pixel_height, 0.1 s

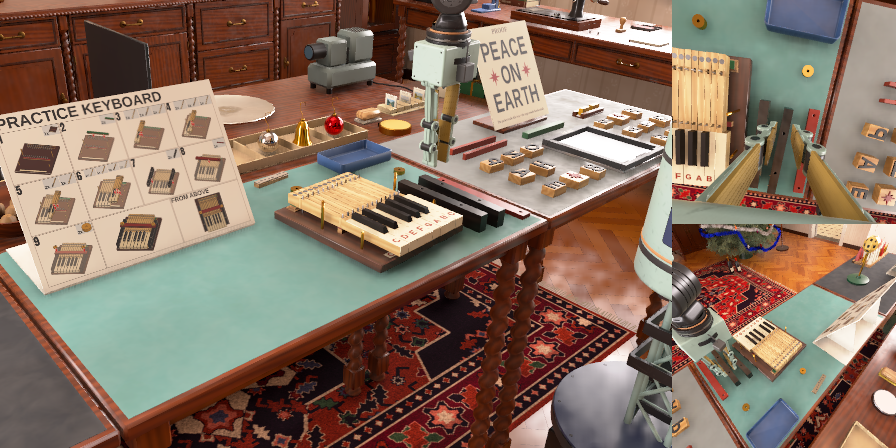R 236 518 1373, 1 100 1, 72 -1 69, 30. Base. Camera 624, 2 45 89, 100 -3 0

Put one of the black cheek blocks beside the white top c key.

R431162095499500501500 B500500500
